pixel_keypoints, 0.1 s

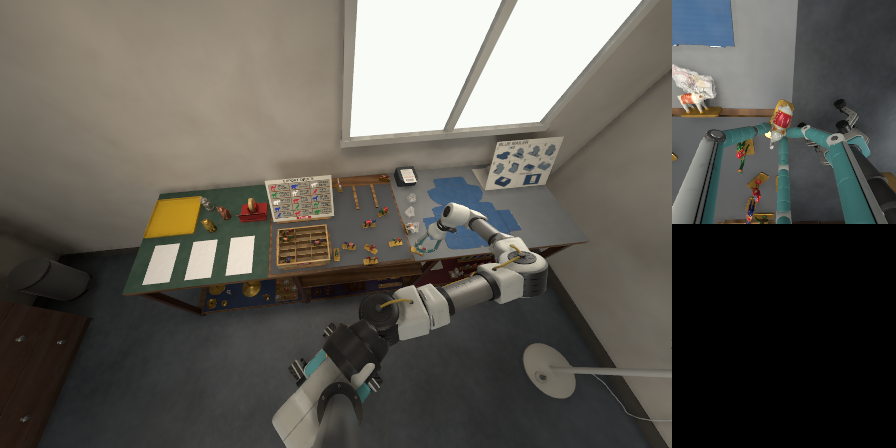R 424 126 1135, -19 57 80, -36 71 -60, 16, tips 0 -28 202, 9 3 201, -5 2 198. Base. Head -44 58. Camera 1140, -1 -53 -85

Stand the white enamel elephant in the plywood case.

R596515491582531488582537496t500506499i496492498m500499500 B500500500 E501500
